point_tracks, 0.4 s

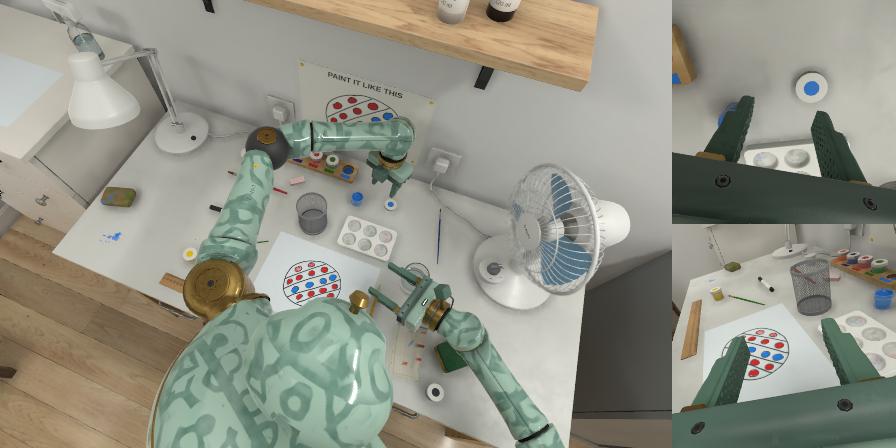R 108 127 858, -76 -48 43, 63 -69 35, 64. L 133 -104 1033, -2 46 89, 74 61 -29, 52. Base. Camera 1700, 1 -46 -89
0: (428.3, 309.0, 0.806)
1: (371.5, 292.6, 0.843)
2: (393.2, 265.2, 0.873)
10: (389.9, 158.7, 0.926)
11: (393.5, 192.9, 1.022)
12: (373.3, 177.8, 1.043)
base: (0.000, 0.000, 0.000)

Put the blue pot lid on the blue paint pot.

0: (428.3, 309.1, 0.806)
1: (371.5, 292.6, 0.843)
2: (393.2, 265.2, 0.873)
10: (399.6, 170.1, 0.936)
11: (404.0, 201.2, 1.035)
12: (381.1, 189.5, 1.051)
